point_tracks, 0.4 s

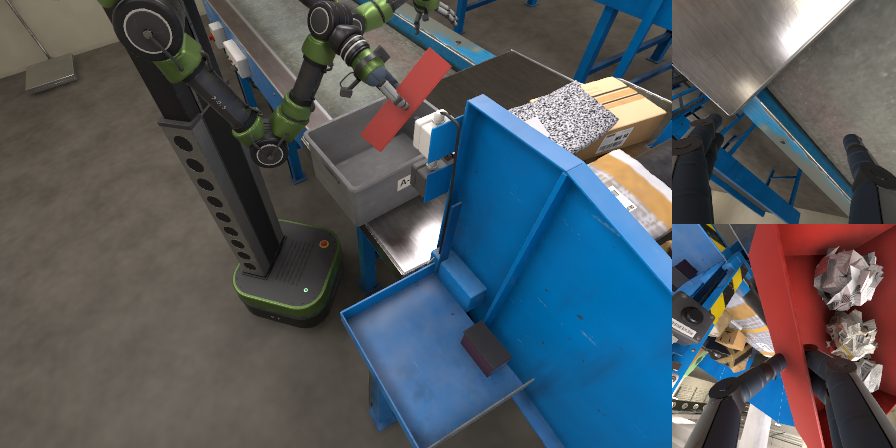R 153 -274 847, 71 49 50, -10 -64 76, 0, tips 0 -5 144, 12 8 147, -12 9 147. L 383 -762 1431, 51 33 80, -84 -2 54, 126, tips 0 75 145, 12 -74 147, -12 -74 147. Camera 888, -10 -60 -79
0: (367.2, 65.4, 0.786)
1: (403.2, 104.4, 0.839)
2: (401.2, 101.0, 0.854)
3: (0.000, -0.005, 0.144)
4: (0.012, 0.008, 0.147)
5: (-0.012, 0.009, 0.147)
10: (424.7, 0.0, 1.335)
11: (416.3, 30.1, 1.471)
12: (453.7, 19.8, 1.392)
13: (0.000, 0.075, 0.145)
14: (0.012, -0.074, 0.147)
15: (-0.012, -0.074, 0.147)

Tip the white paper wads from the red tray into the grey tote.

0: (361.7, 79.2, 0.831)
1: (408.0, 104.0, 0.855)
2: (407.3, 99.9, 0.869)
3: (0.000, 0.014, 0.134)
4: (0.012, -0.020, 0.129)
5: (-0.012, -0.019, 0.130)
10: (424.7, 0.0, 1.335)
11: (416.3, 30.0, 1.471)
12: (453.7, 19.8, 1.392)
